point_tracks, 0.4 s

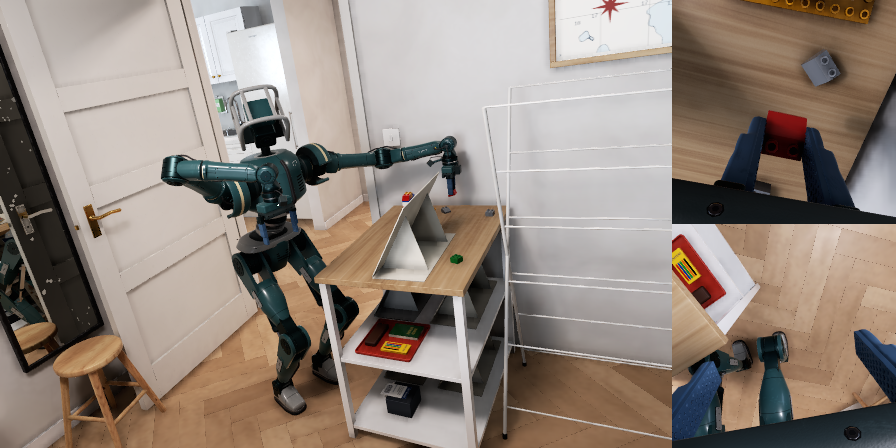R -181 35 1625, 17 93 33, -73 34 -60, 110. L 510 -147 2167, 15 93 33, 45 -36 82, 30. Base. Camera 1531, -17 -93 -33
0: (272.6, 199.1, 1.585)
1: (295.5, 226.7, 1.663)
2: (264.2, 240.6, 1.586)
10: (448.9, 163.2, 2.127)
11: (452.2, 188.0, 2.187)
12: (449.3, 191.5, 2.146)
base: (0.000, 0.000, 0.000)

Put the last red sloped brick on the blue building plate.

0: (272.6, 199.1, 1.586)
1: (295.4, 226.7, 1.663)
2: (264.1, 240.6, 1.586)
10: (436.8, 160.7, 2.158)
11: (441.3, 185.1, 2.212)
12: (438.0, 186.6, 2.204)
